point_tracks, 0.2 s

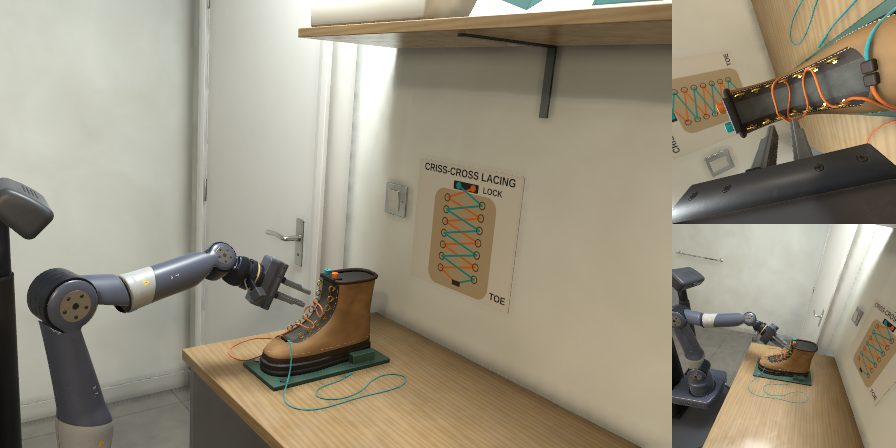R -78 169 1482, 80 39 45, -42 91 -4, 20. Base. Camera 642, 6 -98 -21
0: (256.7, 277.3, 1.429)
1: (304.9, 287.8, 1.483)
2: (297.5, 303.6, 1.482)
base: (0.000, 0.000, 0.000)

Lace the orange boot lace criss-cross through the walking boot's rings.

0: (257.3, 276.3, 1.457)
1: (307.6, 287.9, 1.493)
2: (299.1, 305.9, 1.490)
